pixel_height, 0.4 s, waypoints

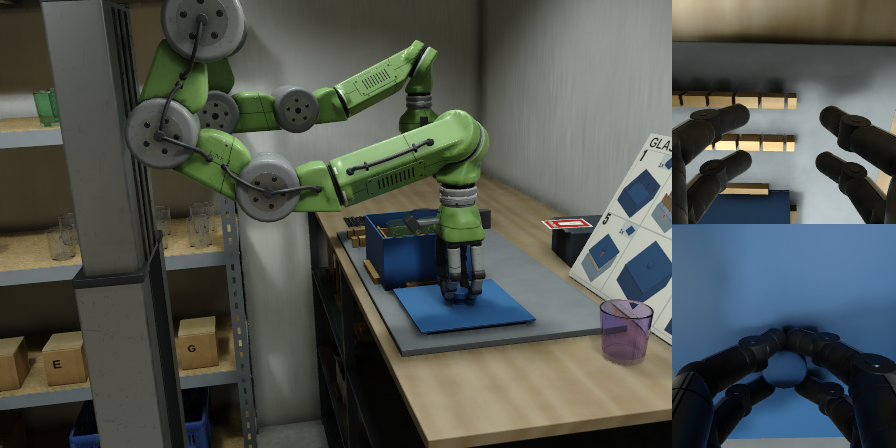R 184 406 1025, 0 100 0, -15 0 99, 0, tips 19 -6 147, 18 9 147, -18 15 147, -18 -15 147. L 182 299 1505, 0 100 0, 99 0 14, 46, tips 19 31 146, 18 -31 146, -18 -31 146, -18 32 147. Base. Camera 452, -1 26 96, 100 5 0

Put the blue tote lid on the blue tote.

R458285053t499509495i500488494m500488496r500512496 L419172153500500500501t500500500i500500500m500499500r500500500 B500500500
